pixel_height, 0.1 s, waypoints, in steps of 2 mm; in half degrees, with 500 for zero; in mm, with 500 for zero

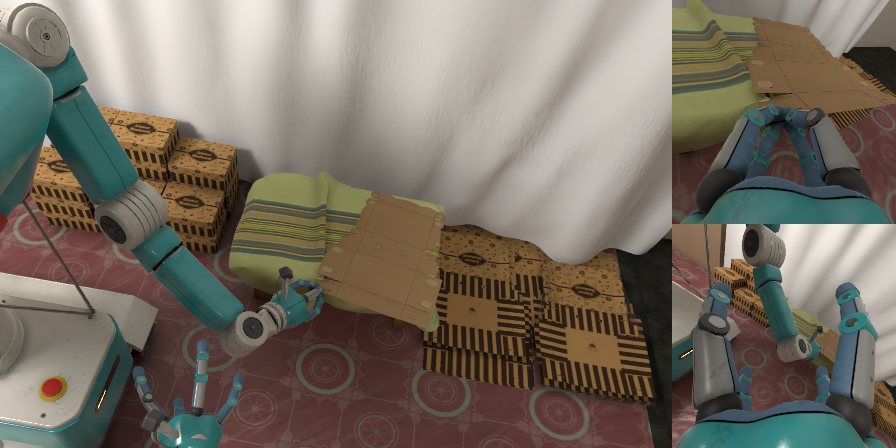R -153 818 358, -17 15 97, 93 35 11, 126, tips 0 -73 123, 72 0 123, 0 72 123, -72 0 123. L 38 1037 652, 63 36 69, 57 -81 -10, 0, tips 0 5 122, 6 0 123, 0 -6 123, -6 0 122. Camera 1263, 6 78 63, 100 -7 0

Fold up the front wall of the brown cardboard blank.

R189377223 L316290113501499500500t501477482i471500476m501531473r531500472
